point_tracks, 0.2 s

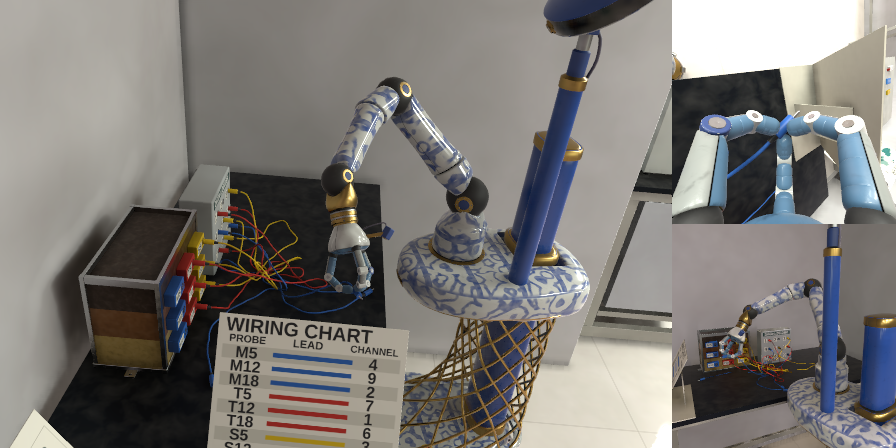R 45 148 1283, 16 98 -13, -64 1 -77, 11, tips 0 -14 132, 11 6 131, -12 8 132. Base. Camera 990, 7 -86 -50
0: (346.5, 236.9, 1.298)
1: (360.1, 290.5, 1.295)
2: (351.3, 291.8, 1.271)
3: (0.000, -0.014, 0.132)
4: (0.011, 0.006, 0.131)
5: (-0.012, 0.008, 0.132)
base: (0.000, 0.000, 0.000)

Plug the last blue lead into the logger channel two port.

0: (346.2, 235.5, 1.297)
1: (358.6, 289.3, 1.289)
2: (352.9, 290.1, 1.273)
3: (0.000, -0.010, 0.130)
4: (0.011, 0.007, 0.132)
5: (-0.009, 0.004, 0.129)
